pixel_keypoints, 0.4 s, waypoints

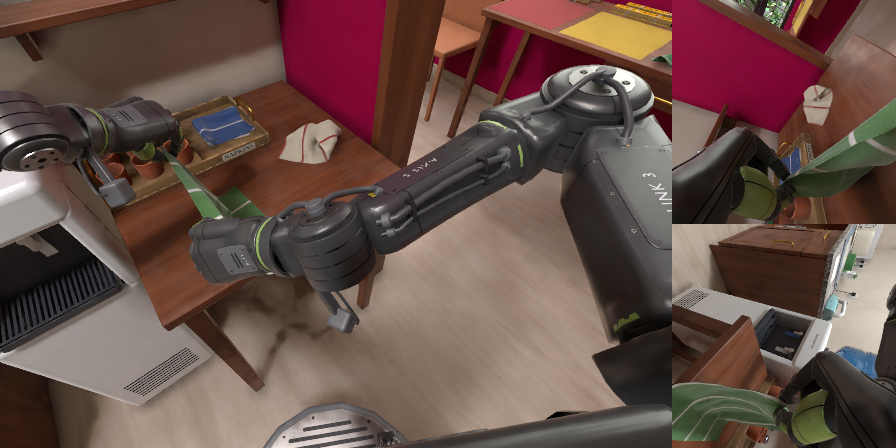R -148 20 451, -30 -29 91, -89 43 -15, 0, tips 13 41 123, 17 52 124, 7 45 63, -11 43 56, -22 42 51. L -288 -122 543, -19 19 96, -65 71 -27, 0, tips 14 -39 124, 17 -52 124, 6 -45 63, -10 -43 56, -22 -41 51. Base. Head -8 52. Camera 535, 0 -61 -79

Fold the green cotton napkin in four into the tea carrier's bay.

R376619533390548525374559525t503509497i502489495m500500500r500500500l501499501 L292382525318430521327419520t502489496i502510496m500500501r500500500l501501501 B501500500 E500500
